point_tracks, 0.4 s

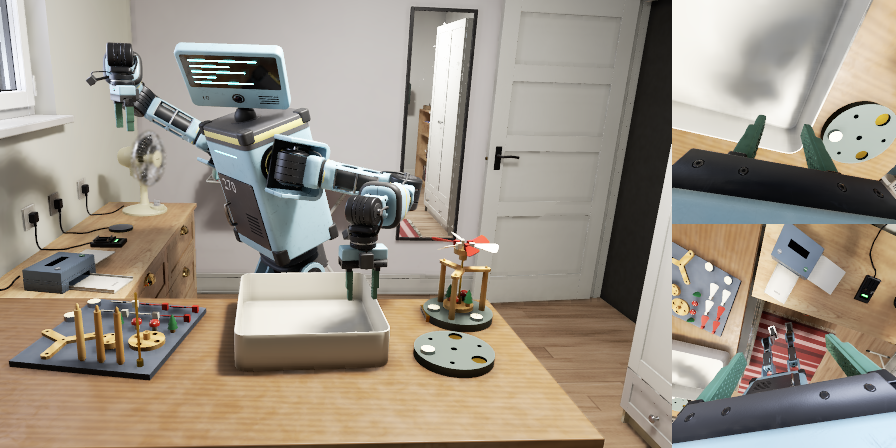R -651 -304 1681, -3 96 27, -58 -24 78, 110. L 63 171 1329, -1 98 22, 98 -3 18, 50. Base. Camera 666, 3 -96 -27
0: (121.1, 84.3, 1.649)
1: (129.9, 126.5, 1.630)
2: (118.3, 122.5, 1.731)
10: (362.1, 245.6, 1.303)
11: (374.9, 292.5, 1.335)
12: (346.9, 294.0, 1.323)
base: (0.000, 0.000, 0.000)

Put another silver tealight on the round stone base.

0: (121.0, 84.4, 1.649)
1: (129.7, 126.6, 1.630)
2: (118.1, 122.6, 1.731)
10: (315.2, 242.3, 1.333)
11: (328.6, 288.8, 1.362)
12: (300.8, 289.9, 1.349)
